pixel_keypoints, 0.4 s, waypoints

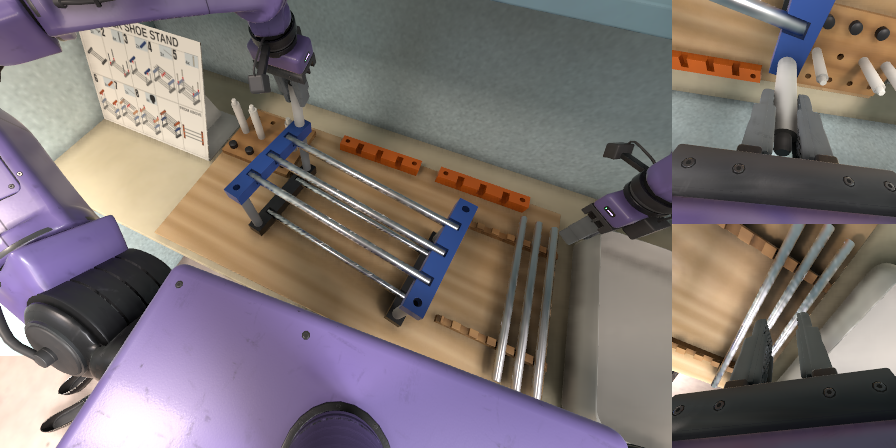R 461 17 503, 0 44 90, 96 -25 13, 27. L -79 -258 530, 10 22 97, -91 -38 18, 21. Base. Head 20 64. Camera 634, 0 -44 -90

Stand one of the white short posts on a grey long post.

R805463500 L442229500447300502473313498 B500500500
